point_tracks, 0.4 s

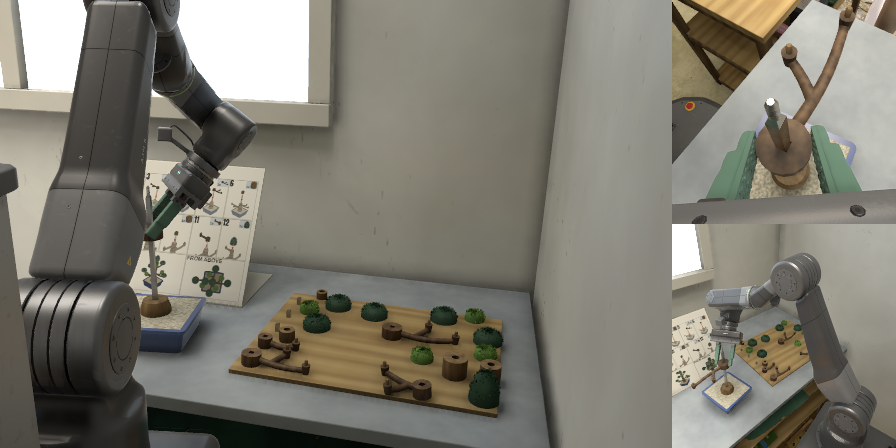R -328 6 1127, -63 78 -6, -43 -27 86, 41. Base. Camera 555, 2 -96 -29
0: (193.6, 174.1, 1.135)
1: (153.5, 231.0, 1.101)
2: (147.5, 221.7, 1.153)
base: (0.000, 0.000, 0.000)

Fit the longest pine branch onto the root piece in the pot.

0: (195.5, 215.8, 1.158)
1: (156.1, 272.3, 1.126)
2: (150.7, 262.2, 1.174)
